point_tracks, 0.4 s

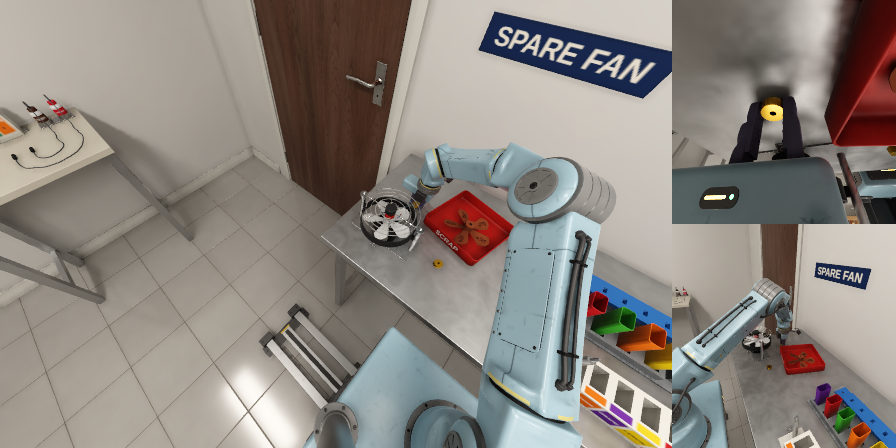R 284 -62 820, 0 56 83, 70 60 -40, 23. Camera 661, 0 -56 -83
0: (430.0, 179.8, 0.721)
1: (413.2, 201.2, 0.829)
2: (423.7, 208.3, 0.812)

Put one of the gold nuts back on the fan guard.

0: (433.8, 167.3, 0.678)
1: (418.0, 193.6, 0.781)
2: (423.4, 196.9, 0.774)
